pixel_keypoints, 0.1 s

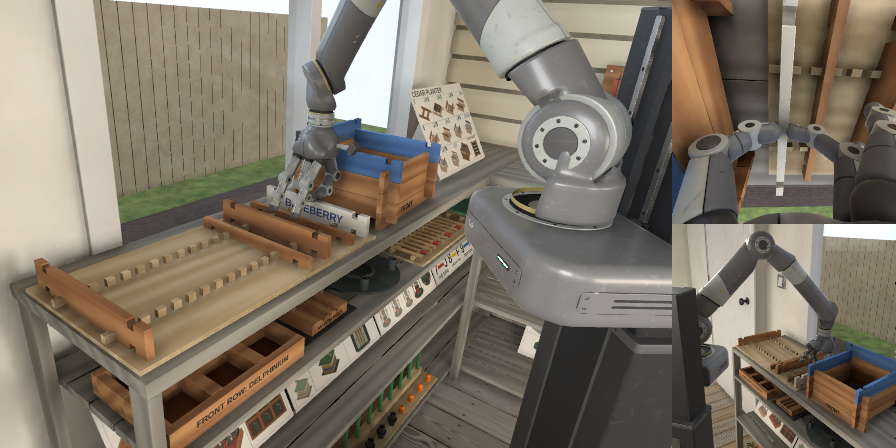R -49 -59 1130, -8 93 36, -58 25 -78, 5, tips 0 -16 158, 30 109 169, 0 13 161, -30 109 169. Base. Camera 448, 6 -92 -39

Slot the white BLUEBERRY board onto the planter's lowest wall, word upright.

R482386499481459497476461502t500505496i500492505m500489494r500492505 B500500500
